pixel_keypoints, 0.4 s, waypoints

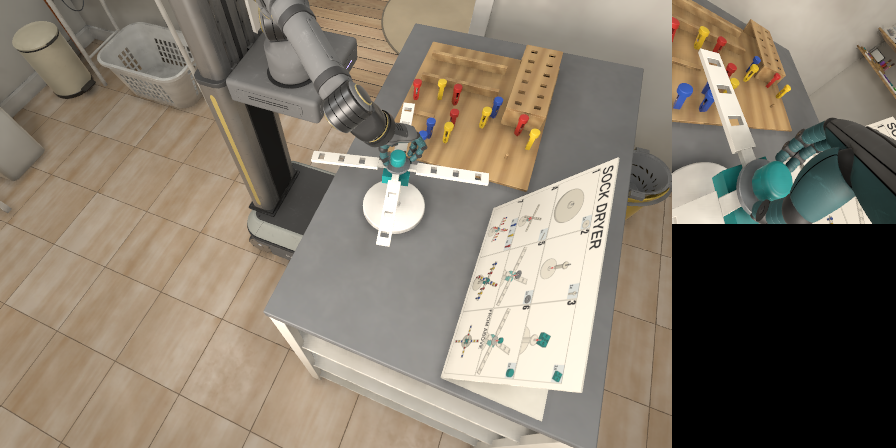R 129 -136 840, 7 50 87, 95 -29 9, 42, tips 13 12 105, 18 66 105, 3 66 105. Base. Camera 1717, -7 -49 -87

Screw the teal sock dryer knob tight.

R566336500552404501572395499t500507500i500491500m500491500 B500500500
